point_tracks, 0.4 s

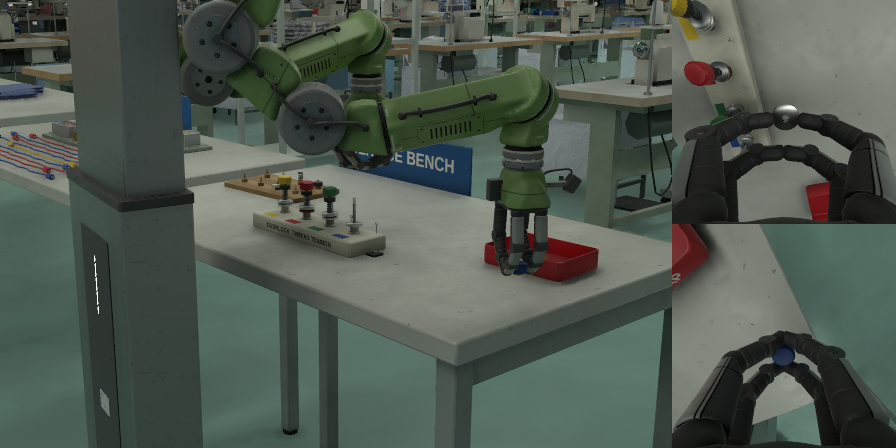R 274 62 1443, 1 97 25, 22 24 -95, 0, tips 19 -3 146, 18 3 147, -18 3 146, -18 -3 147. L 59 -104 1840, 1 96 26, 87 -14 47, 22, tips 18 20 132, 18 -18 132, -18 -6 127, -18 6 127. Base. Camera 1313, 0 -97 -25
0: (520.7, 186.1, 1.413)
1: (514.7, 262.5, 1.452)
2: (520.0, 266.3, 1.434)
3: (0.019, -0.003, 0.146)
4: (0.018, 0.003, 0.147)
5: (-0.018, 0.003, 0.146)
6: (-0.018, -0.003, 0.147)
10: (365.5, 106.4, 1.809)
11: (374.9, 167.6, 1.850)
12: (356.3, 170.1, 1.830)
13: (0.018, 0.020, 0.132)
14: (0.018, -0.018, 0.132)
15: (-0.018, -0.006, 0.127)
16: (-0.018, 0.006, 0.127)
base: (0.000, 0.000, 0.000)

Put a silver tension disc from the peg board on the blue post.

0: (520.9, 186.1, 1.414)
1: (514.9, 262.4, 1.453)
2: (520.2, 266.2, 1.434)
3: (0.018, -0.001, 0.145)
4: (0.018, 0.000, 0.145)
5: (-0.018, 0.000, 0.145)
6: (-0.018, 0.000, 0.145)
10: (359.1, 112.8, 1.713)
11: (366.0, 178.1, 1.749)
12: (352.3, 179.4, 1.739)
13: (0.018, 0.009, 0.126)
14: (0.018, -0.003, 0.124)
15: (-0.018, -0.003, 0.124)
16: (-0.018, 0.003, 0.124)
